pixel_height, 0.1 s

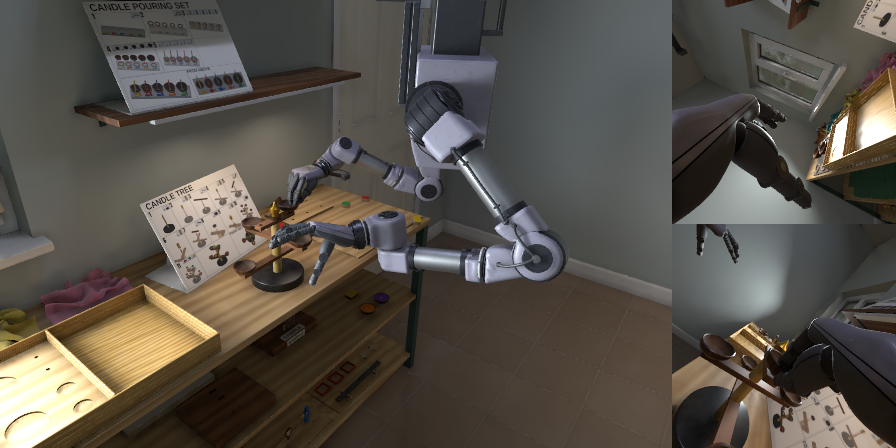R -121 615 1404, -43 81 -41, -50 -59 -64, 0, tips 14 38 124, 21 51 125, 5 51 126, -12 43 55, -28 41 51. L -85 542 912, -66 61 -43, 74 62 -25, 96, tips 15 12 123, 26 -105 124, 5 -106 125, -16 -106 122, -40 -102 103. Base. Camera 851, 1 44 90, 100 -1 0

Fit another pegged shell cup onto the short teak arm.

R295203232500500500500t505533483i499482491m500486492r500500500l500500500 L293261309t500500500i500500500m500500500 B500500500
